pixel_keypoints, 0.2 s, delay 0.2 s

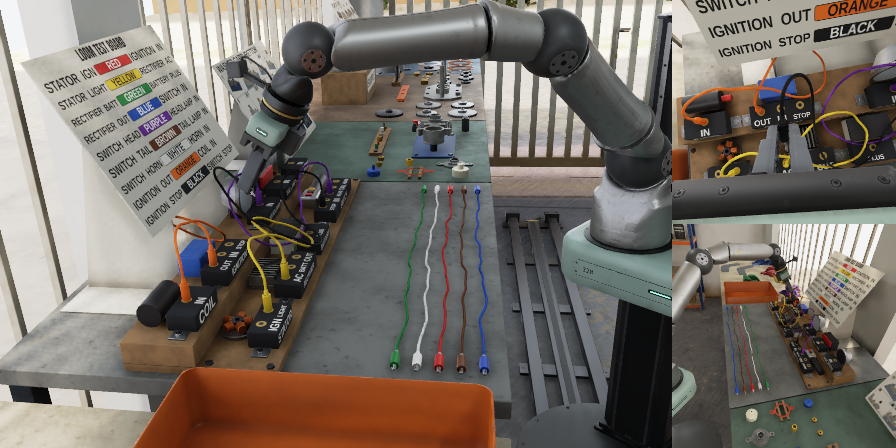R -134 -66 1035, -44 77 47, 27 -39 88, 10. Base. Camera 527, -5 -92 -39

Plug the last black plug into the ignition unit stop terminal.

R437367564396459550398453541 B500500500
